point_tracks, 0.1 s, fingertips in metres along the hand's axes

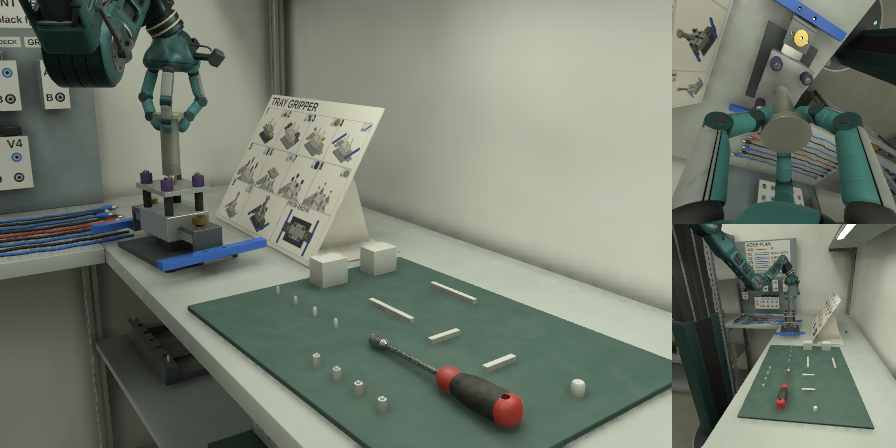R -291 -174 1149, -9 97 21, -81 5 -59, 27, tips 0 -21 150, 19 11 150, -19 11 150. Base. Camera 361, 0 -97 -26
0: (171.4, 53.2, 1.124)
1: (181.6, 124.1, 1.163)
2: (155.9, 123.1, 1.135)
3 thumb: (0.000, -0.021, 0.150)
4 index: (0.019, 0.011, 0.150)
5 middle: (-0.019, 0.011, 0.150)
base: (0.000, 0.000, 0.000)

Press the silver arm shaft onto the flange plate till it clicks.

0: (171.4, 55.2, 1.124)
1: (177.5, 125.9, 1.158)
2: (160.2, 125.2, 1.140)
3 thumb: (0.000, -0.017, 0.147)
4 index: (0.004, 0.010, 0.144)
5 middle: (-0.002, 0.006, 0.142)
